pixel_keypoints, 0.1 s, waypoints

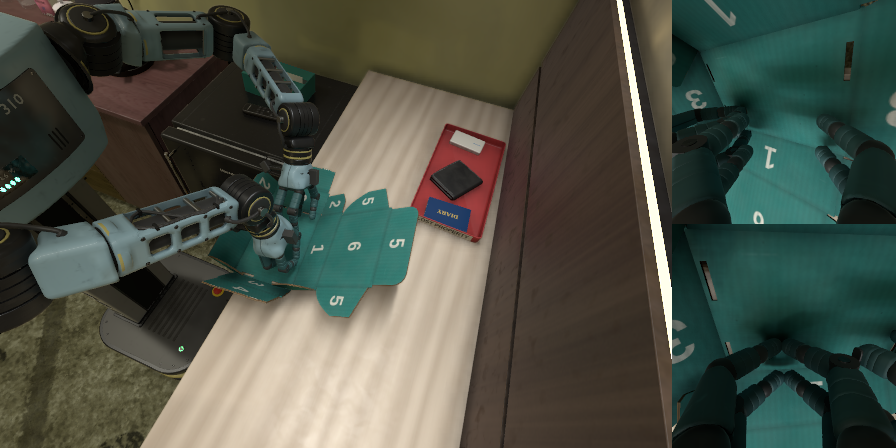R -107 72 720, 18 51 84, 27 -85 45, 0, tips 18 -9 129, 19 5 128, -19 7 129, -19 -7 129. L -90 -11 754, -6 91 42, 39 -37 85, 64, tips 19 39 131, 19 -42 131, -19 -41 131, -19 41 131. Base. Camera 1534, 4 -54 -84

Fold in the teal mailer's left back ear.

R433511508449556507452544507t500520489i500472480m500472480r500528480 L461417506470483509450504498t500510500i500500500m500499500r500501500 B500500500
